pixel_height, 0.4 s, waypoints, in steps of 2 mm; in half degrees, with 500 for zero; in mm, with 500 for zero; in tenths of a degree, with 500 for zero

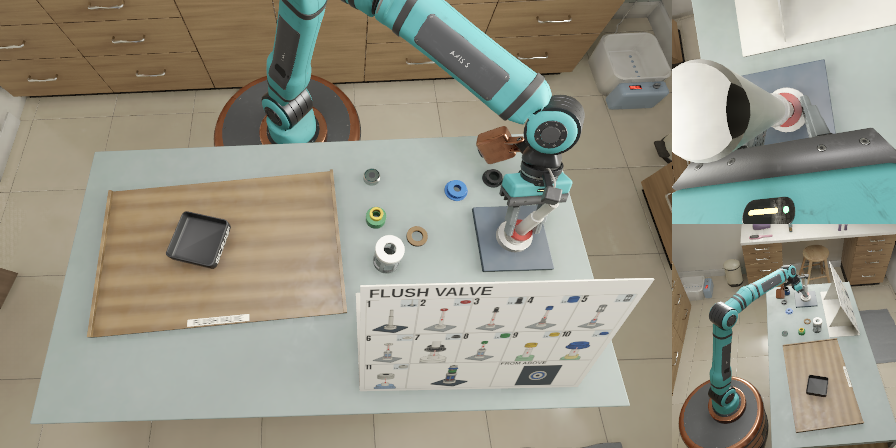R 366 741 279, 3 85 -52, -100 0 -7, 45. Base. Camera 1688, -3 93 37, 100 3 0

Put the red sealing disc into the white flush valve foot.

R520228470500500500490 B500500500
